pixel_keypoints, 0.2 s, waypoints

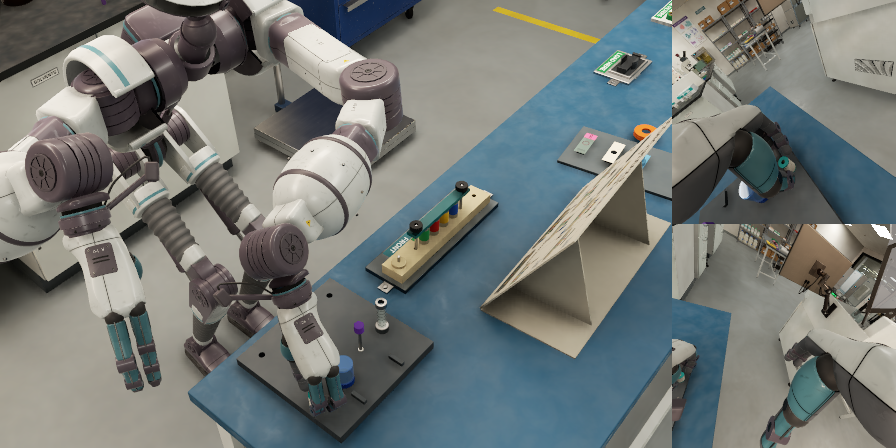R -271 155 1065, 7 72 69, 30 64 -71, 119, tips 21 -14 152, 30 130 154, 6 130 155. L -37 277 1265, 4 73 68, -57 -54 61, 26, tips 22 -34 153, 34 -82 154, 9 -80 154. Base. Camera 1116, -7 -73 -68

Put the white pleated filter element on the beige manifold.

R281577500298612500311723501t500500500 L471683500470737499483762502t500498500i500504500m500505500 B500500500
